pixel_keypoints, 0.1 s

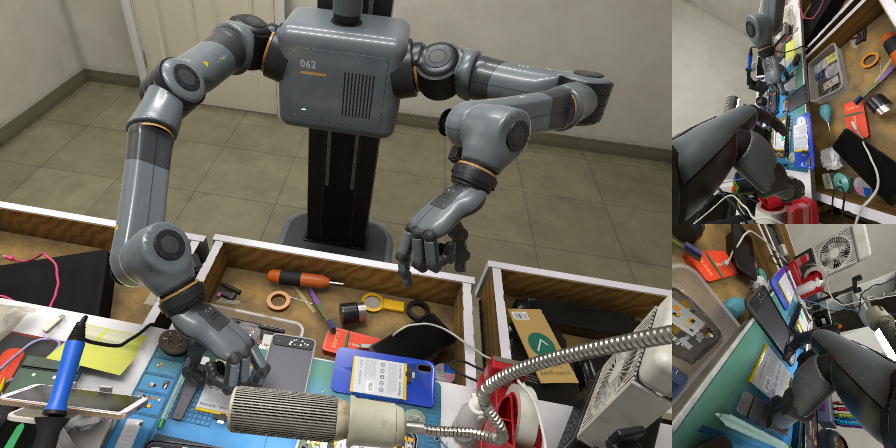R -165 240 666, -13 96 26, 96 18 -20, 35, tips 17 11 112, 27 82 114, 6 44 75, -13 41 66. L 150 73 687, 13 93 34, 91 -25 34, 47, tips 17 -3 123, 27 -90 124, 6 -44 75, -13 -40 67. Camera 767, 6 -73 -68

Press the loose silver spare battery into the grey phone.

R393632505370736504404750505t500500500i500500499m500500500r500500500 L593457500617560501578581499t500500500i501501500m500500500r500500500
